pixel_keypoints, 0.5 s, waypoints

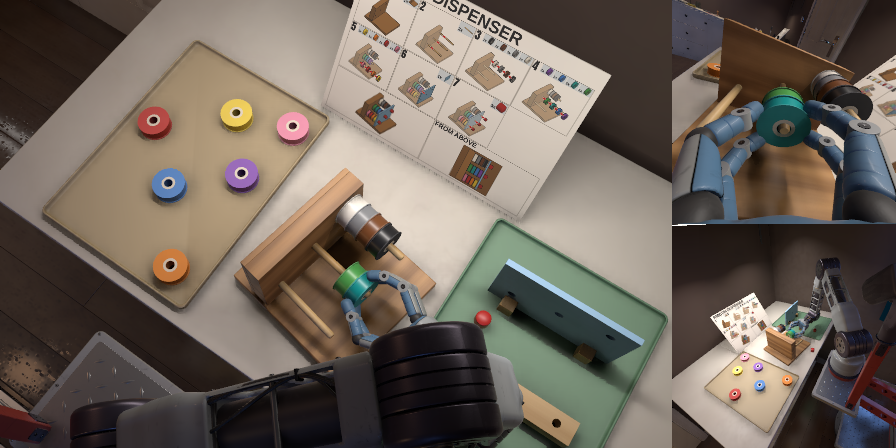R 46 108 1067, -66 -64 40, 66 -74 -11, 40, tips 19 -28 146, 18 28 146, -18 28 146, -18 -28 146. Base. Camera 1124, -1 -37 -93

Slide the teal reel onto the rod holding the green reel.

R581681502518614501538582502t500513496i501482494m501481495r501518495
